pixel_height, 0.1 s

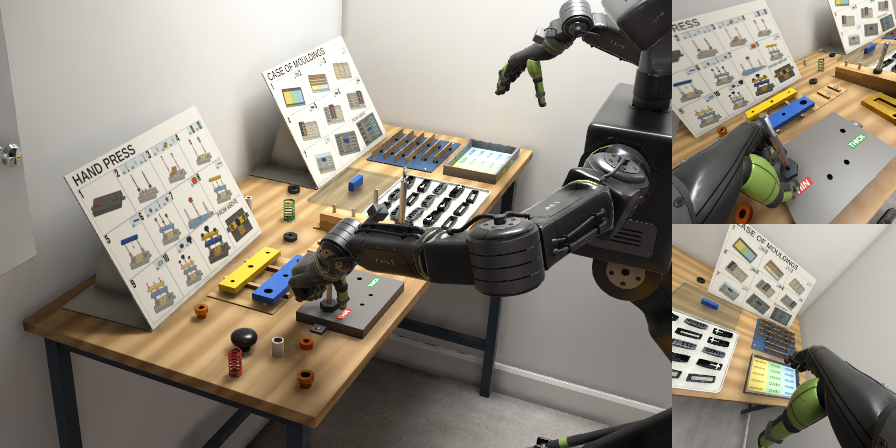R 439 596 1942, -1 100 0, -69 0 73, 96, tips 15 -12 123, 21 106 124, 4 106 125, -13 107 122, -28 104 102. L 5 781 1325, 24 93 30, 77 1 -64, 23, tips 15 -20 124, 15 -73 125, 7 -44 74, -10 -40 66, -21 -39 60. Base. Camera 828, 1 43 90, 100 -2 0

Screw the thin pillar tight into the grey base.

R520095232 L329297048500474500500t501501500i500501500m500500500r500500500l499500500
